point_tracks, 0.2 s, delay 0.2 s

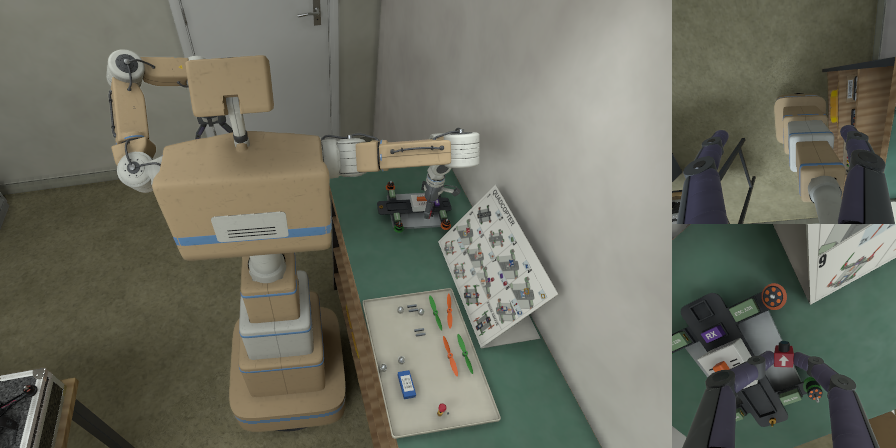R 331 -43 1622, 1 66 75, -37 70 -61, 17, tips 0 -17 146, 0 16 147. L -415 -281 1601, 1 66 75, 100 -8 5, 126, tips 0 75 146, 0 -74 147. Base. Camera 1293, -1 -66 -75
0: (432.8, 186.8, 1.532)
1: (429.0, 207.5, 1.633)
2: (426.5, 214.6, 1.610)
3: (0.000, -0.017, 0.146)
4: (0.000, 0.016, 0.147)
10: (210.0, 114.8, 1.511)
11: (238.3, 141.9, 1.605)
12: (196.5, 144.8, 1.597)
13: (0.000, 0.075, 0.146)
14: (0.000, -0.074, 0.147)
base: (0.000, 0.000, 0.000)

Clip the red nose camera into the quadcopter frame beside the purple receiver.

0: (447.6, 171.6, 1.573)
1: (441.7, 193.8, 1.671)
2: (442.1, 198.1, 1.656)
3: (0.000, -0.007, 0.142)
4: (0.000, 0.001, 0.141)
